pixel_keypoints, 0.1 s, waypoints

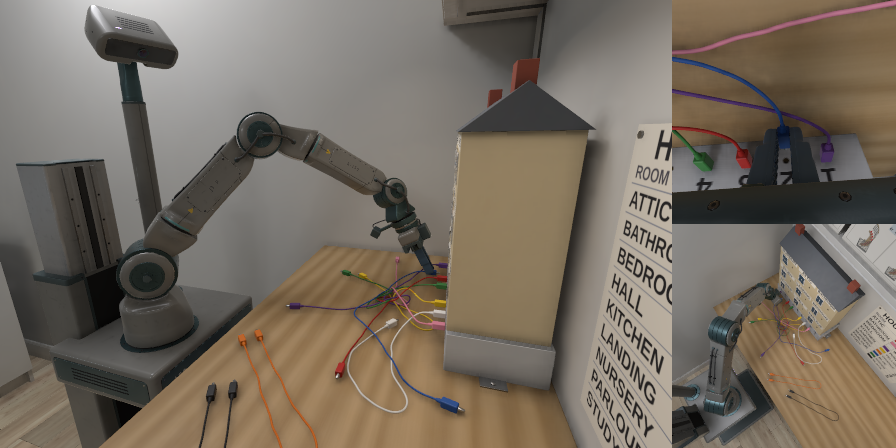R 246 116 886, 47 88 9, 31 -26 91, 11. Base. Camera 1268, -2 -96 -26

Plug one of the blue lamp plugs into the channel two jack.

R570505500590566505591561494 B500500500
